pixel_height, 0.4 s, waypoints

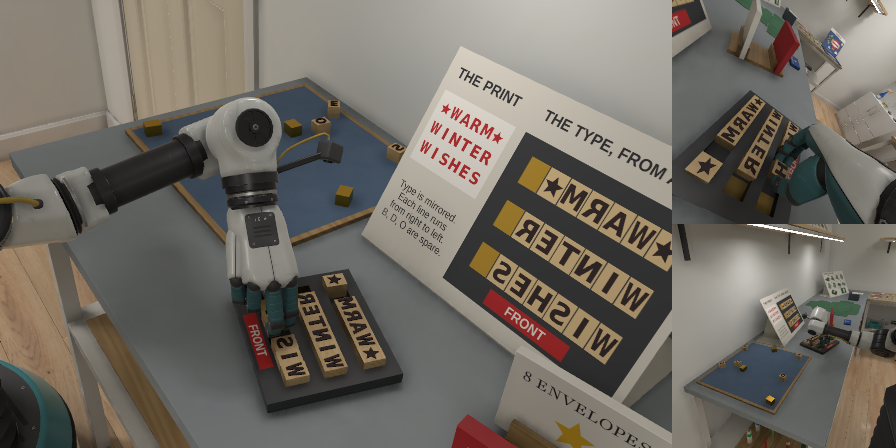R -39 603 611, -1 100 -1, 29 0 -96, 17, tips 16 31 124, 23 62 125, 6 63 125, -10 43 56, -22 42 51. Base. Camera 635, 4 60 80, 100 -6 0

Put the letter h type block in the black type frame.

R274313032500500500509t500495500i500505500m500506500r500500500l500500500 B500500500
